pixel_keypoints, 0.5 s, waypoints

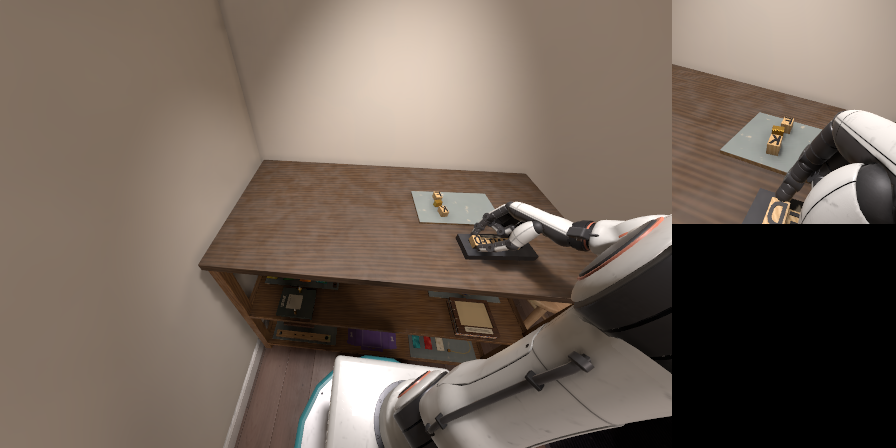R 420 44 649, -47 49 73, 2 -82 57, 15, tips 21 42 176, 21 92 178, 9 64 89, -14 61 79, -31 59 72. Base. Camera 546, 0 -70 -72

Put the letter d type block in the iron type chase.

R683484529643526512640519503t501512497i502488497m500499500r500500500l501499501 B500500500
